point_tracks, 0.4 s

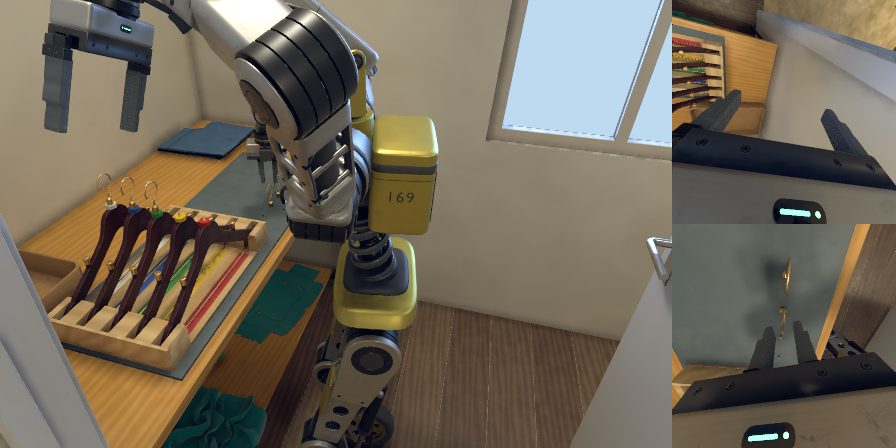R -200 -136 1422, 0 83 56, 100 -1 3, 26. L -277 -119 550, -22 95 24, -21 19 -96, 110. Base. Camera 1166, 0 -83 -56
0: (265.0, 140.2, 1.356)
1: (260.4, 177.5, 1.422)
2: (275.8, 177.3, 1.423)
10: (107.0, 10.7, 0.522)
11: (51.8, 118.8, 0.488)
12: (131.0, 120.6, 0.613)
base: (0.000, 0.000, 0.000)

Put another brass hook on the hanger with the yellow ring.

0: (265.8, 159.1, 1.389)
1: (261.3, 194.8, 1.455)
2: (276.3, 194.5, 1.456)
